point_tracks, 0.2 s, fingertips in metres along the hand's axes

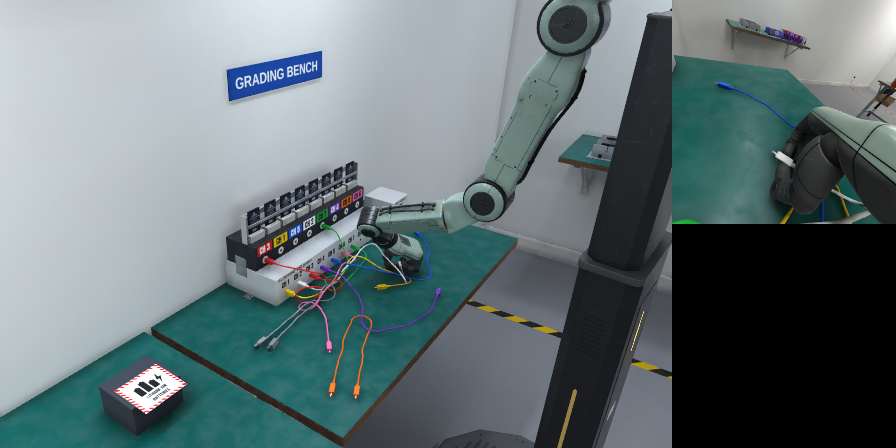R 201 138 1668, -6 72 69, 98 -7 16, 5, tips 23 38 128, 24 71 131, 8 53 89, -13 48 80. Base. Camera 860, 2 -90 -45
0: (405.8, 240.2, 1.586)
1: (396.0, 267.7, 1.666)
2: (403.9, 267.0, 1.670)
3 thumb: (0.023, 0.038, 0.128)
4 index: (0.024, 0.071, 0.131)
5 middle: (0.008, 0.053, 0.089)
6 ring: (-0.013, 0.048, 0.080)
base: (0.000, 0.000, 0.000)

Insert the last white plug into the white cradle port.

0: (406.5, 241.6, 1.588)
1: (397.8, 269.1, 1.668)
2: (404.1, 268.5, 1.672)
3 thumb: (0.023, 0.040, 0.129)
4 index: (0.025, 0.066, 0.131)
